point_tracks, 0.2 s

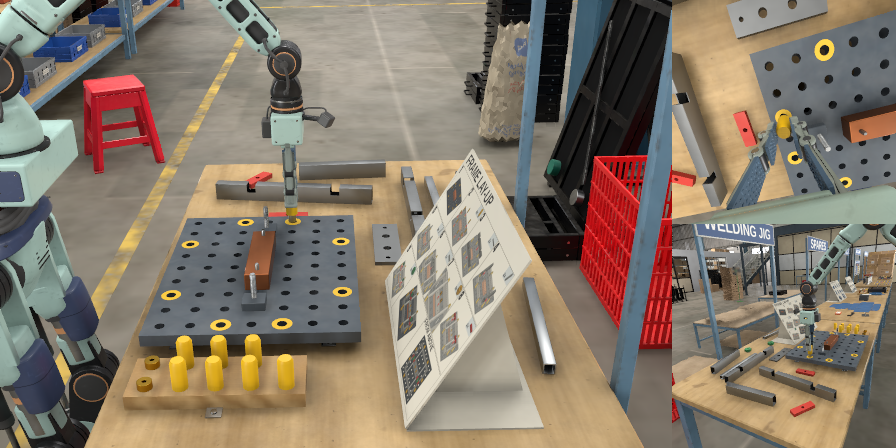R -93 -61 1567, 2 91 42, 1 42 -91, 23. Base. Camera 1523, -2 -91 -42
0: (287.5, 138.5, 1.516)
1: (290.5, 189.7, 1.586)
2: (289.6, 197.6, 1.547)
base: (0.000, 0.000, 0.000)

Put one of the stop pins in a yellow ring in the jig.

0: (287.9, 140.8, 1.519)
1: (290.9, 192.8, 1.584)
2: (290.3, 198.7, 1.555)
